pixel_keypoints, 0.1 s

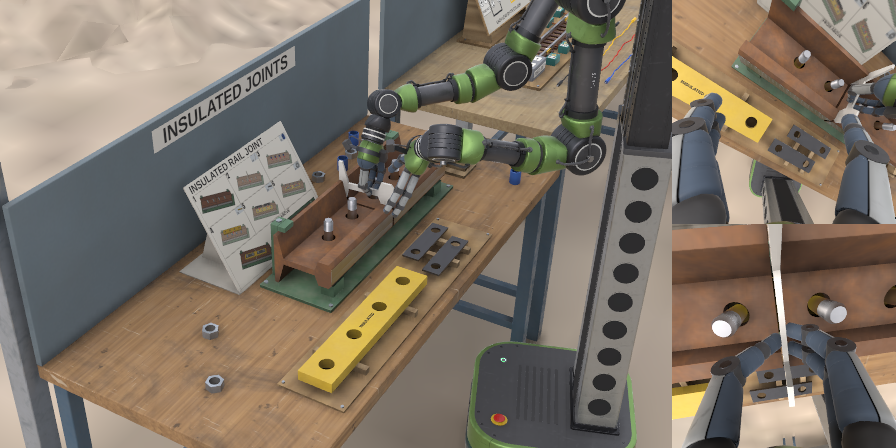R 92 -93 2514, 2 78 63, 51 -55 66, 1, tips 0 -10 145, 12 9 146, -12 9 146. L 134 -84 2243, -47 62 63, 5 -69 72, 126, tips 0 75 145, 12 -74 147, -12 -74 147. Base. Camera 1415, 0 -84 -54

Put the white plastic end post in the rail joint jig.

R534401504533458505534454503t500509497i500491496m500493497 L582395500 B500500500
